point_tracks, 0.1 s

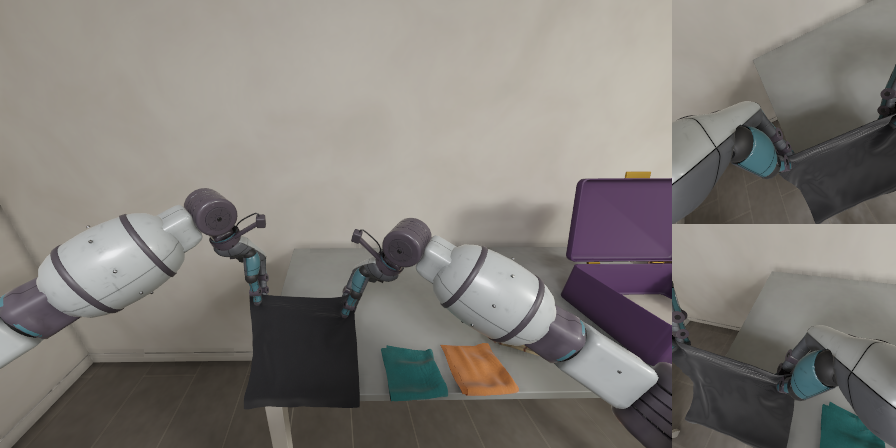R 26 219 624, -46 89 3, 0 -4 100, 0, tips 21 54 153, 32 65 155, 6 62 155. L -199 185 623, 18 98 3, 0 3 -100, 0, tips 20 -50 154, 33 -63 155, 6 -62 155. Base. Head 0 24. Camera 1389, 0 -91 -41
0: (366.8, 267.1, 0.620)
1: (345.5, 309.8, 0.614)
2: (345.1, 306.8, 0.634)
3: (0.021, 0.054, 0.153)
4: (0.032, 0.065, 0.155)
5: (0.006, 0.062, 0.155)
10: (249.0, 249.1, 0.619)
11: (256.5, 296.1, 0.613)
12: (259.0, 293.6, 0.633)
13: (0.020, -0.050, 0.154)
14: (0.033, -0.063, 0.155)
15: (0.006, -0.062, 0.155)
base: (0.000, 0.000, 0.000)
head: (0.000, 0.420)

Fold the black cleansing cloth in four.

0: (366.0, 266.3, 0.640)
1: (345.3, 307.7, 0.633)
2: (345.0, 304.9, 0.653)
3: (0.024, 0.079, 0.142)
4: (0.028, 0.047, 0.147)
5: (0.007, 0.053, 0.150)
10: (251.6, 249.1, 0.640)
11: (258.8, 294.7, 0.633)
12: (261.1, 292.2, 0.653)
13: (0.024, -0.078, 0.142)
14: (0.028, -0.044, 0.147)
15: (0.007, -0.053, 0.150)
